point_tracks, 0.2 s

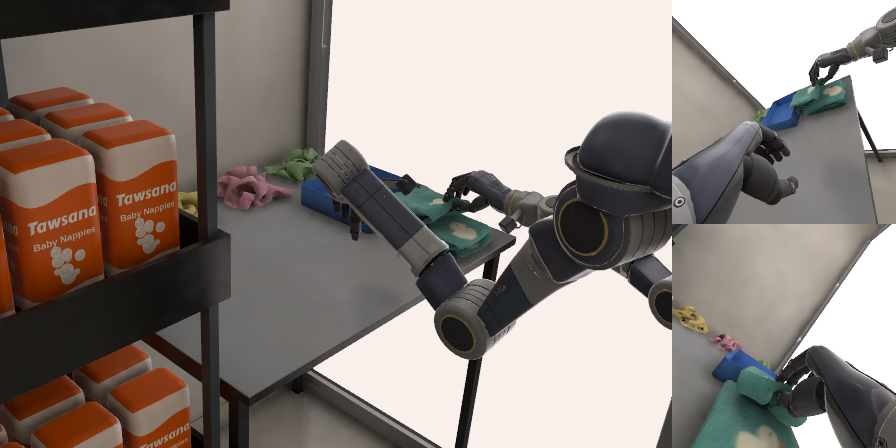R 253 -47 1652, -60 32 74, -42 -90 4, 1, tips 15 42 123, 22 58 126, 4 58 126, -13 51 121, -27 54 109. L 40 2 1376, -1 76 65, -17 64 -75, 31, tips 15 -24 125, 21 -70 126, 4 -70 125, -12 -71 122, -28 -73 109. Base. Camera 1560, 6 -90 -44
0: (492.7, 181.8, 1.564)
1: (453.4, 205.8, 1.652)
2: (449.3, 197.1, 1.653)
3: (0.015, 0.042, 0.123)
4: (0.022, 0.058, 0.126)
5: (0.004, 0.058, 0.126)
6: (-0.013, 0.051, 0.121)
7: (-0.027, 0.054, 0.109)
10: (359.0, 170.8, 1.299)
11: (354.9, 233.2, 1.357)
12: (359.1, 215.3, 1.395)
13: (0.015, -0.024, 0.125)
14: (0.021, -0.070, 0.126)
15: (0.004, -0.070, 0.125)
16: (-0.012, -0.071, 0.122)
17: (-0.028, -0.073, 0.109)
base: (0.000, 0.000, 0.000)

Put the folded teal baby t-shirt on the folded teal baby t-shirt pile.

0: (497.2, 187.3, 1.558)
1: (457.0, 209.9, 1.646)
2: (453.1, 201.5, 1.647)
3: (0.016, 0.054, 0.119)
4: (0.020, 0.048, 0.122)
5: (0.004, 0.053, 0.123)
10: (359.1, 170.8, 1.299)
11: (355.0, 233.3, 1.357)
12: (359.3, 215.3, 1.396)
13: (0.015, -0.025, 0.125)
